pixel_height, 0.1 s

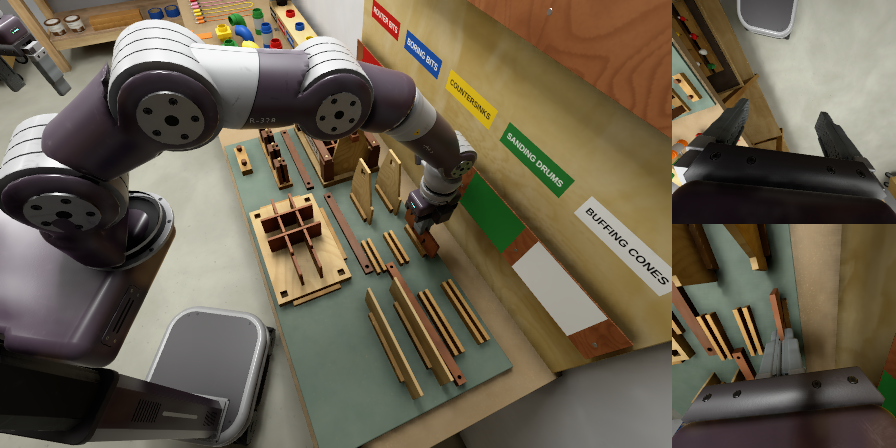R 198 604 394, 0 100 0, 92 0 39, 5. L -612 379 595, 0 100 0, -99 0 13, 94. Base. Camera 679, 0 83 55, 100 0 0

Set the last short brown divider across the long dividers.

R420219107500493500495 L037084301500500500500 B500500500
